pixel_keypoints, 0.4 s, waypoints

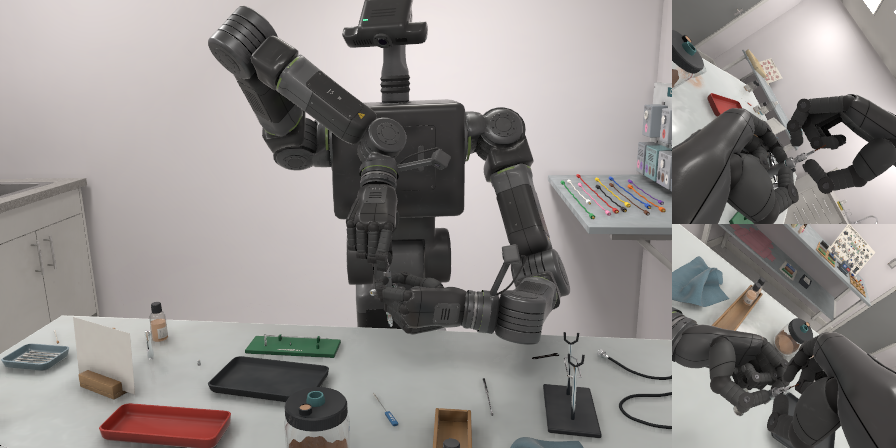R 77 75 983, 3 98 19, -21 19 -96, 7, tips 18 31 107, 18 63 108, 7 43 74, -10 40 66, -21 39 60. L 75 89 994, -70 -31 64, 71 -20 67, 0, tips 18 -35 106, 19 -55 108, 7 -45 63, -10 -43 56, -22 -42 51. Base. Camera 502, -4 -97 -24

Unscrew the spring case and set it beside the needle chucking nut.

R545459501549566500543572503t500500500i500500500m500500500r500500500l500500500 L604625499t502480488i505521482m500500500r500501501l501500500 B500500500
